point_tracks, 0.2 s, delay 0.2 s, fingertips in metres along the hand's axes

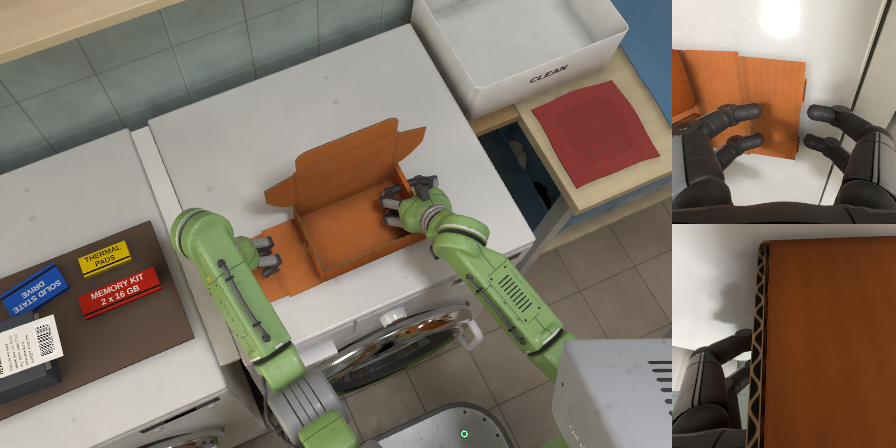R 127 -60 1375, -30 -35 89, -91 38 -16, 7, tips 19 -13 128, 18 10 125, -18 8 130, -18 -12 130. L -161 92 1323, 17 29 94, -89 45 2, 45, tips 18 30 131, 18 -30 131, -18 -30 130, -18 30 130. Base. Camera 1274, 0 -37 -93
0: (426.7, 212.9, 1.269)
1: (407.2, 189.5, 1.378)
2: (394.6, 194.7, 1.373)
3 thumb: (0.019, -0.013, 0.128)
4 index: (0.018, 0.010, 0.125)
5 middle: (-0.018, 0.008, 0.130)
6 ring: (-0.018, -0.012, 0.130)
10: (228.0, 256.6, 1.210)
11: (232.7, 280.4, 1.324)
12: (263.7, 264.8, 1.322)
13 thumb: (0.018, 0.030, 0.131)
14 index: (0.018, -0.030, 0.131)
15 middle: (-0.018, -0.030, 0.130)
16 ring: (-0.018, 0.030, 0.130)
base: (0.000, 0.000, 0.000)

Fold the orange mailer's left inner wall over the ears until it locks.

0: (426.9, 219.5, 1.287)
1: (407.2, 192.7, 1.392)
2: (395.7, 197.3, 1.388)
3 thumb: (0.019, -0.011, 0.127)
5 middle: (-0.018, -0.004, 0.122)
6 ring: (-0.018, -0.001, 0.123)
10: (233.2, 256.7, 1.221)
11: (237.3, 280.4, 1.335)
12: (268.4, 264.8, 1.333)
14 index: (0.018, -0.031, 0.130)
15 middle: (-0.018, -0.031, 0.130)
16 ring: (-0.018, 0.031, 0.130)
